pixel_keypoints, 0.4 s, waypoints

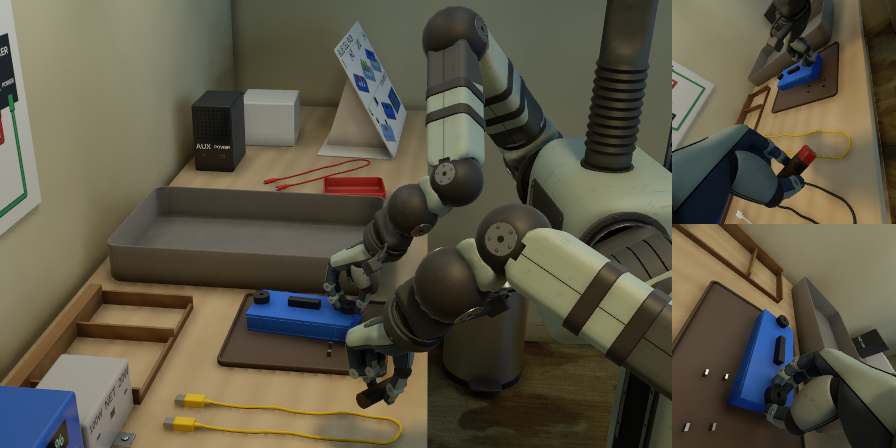R 20 120 1161, 0 91 41, -76 -27 59, 19, tips 10 24 103, 20 55 105, 4 56 105, -8 36 47. L 50 184 871, -1 91 40, 67 30 -67, 5, tips 13 -27 104, 13 -52 105, 5 -38 53, -8 -37 47. Base. Camera 630, 1 -92 -40

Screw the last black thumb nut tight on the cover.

R513488491524607490500592493t501496500i500504500m501504500r500500501 L548603500551751502538739498t501485494i503515494m500500500r500500500 B500500500
